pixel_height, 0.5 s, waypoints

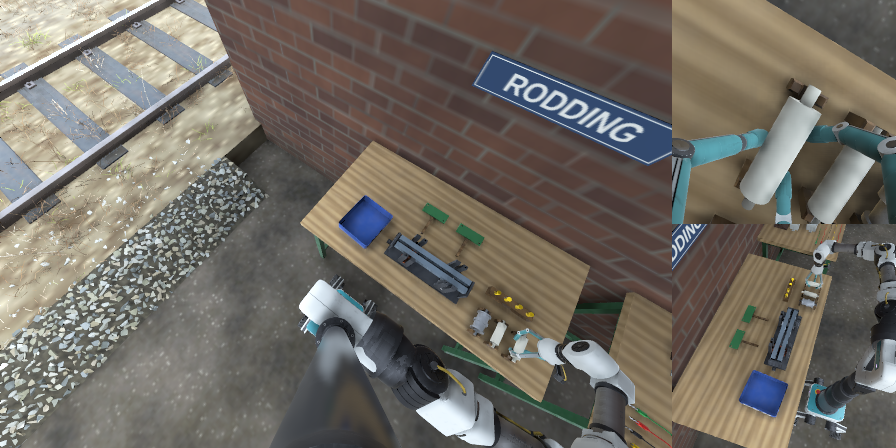R 755 1069 -135, -2 100 -3, -78 0 62, 40, tips 0 -23 201, 25 14 199, -24 13 199. Base. Camera 1119, -1 93 36, 100 1 0

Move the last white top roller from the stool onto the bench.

R513345031500500500485t500509498i499495499m502494499 B500500500
